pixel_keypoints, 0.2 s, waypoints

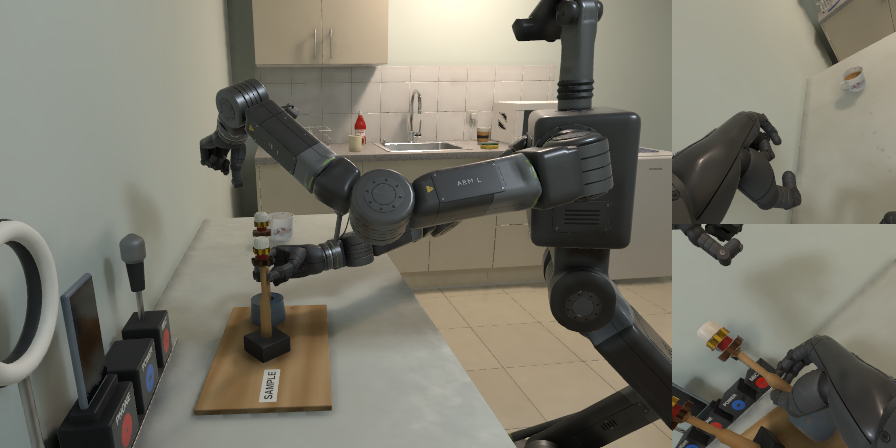R -139 98 935, -47 37 -80, -88 -13 46, 11, tips 16 31 124, 24 58 125, 5 58 125, -10 43 56, -22 42 51. L -222 -89 993, -12 87 47, 50 47 -73, 25, tips 17 -19 106, 16 -75 108, 7 -44 74, -10 -40 66, -21 -40 59. Base. Camera 453, -1 -96 -27

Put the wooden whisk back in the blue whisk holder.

R461544503433584506425581501t502522492i498488495m500489495r500500500l500500500 L394352500397443498389429502t500500500i500499500m500500500r500500500l500500500 B500500500
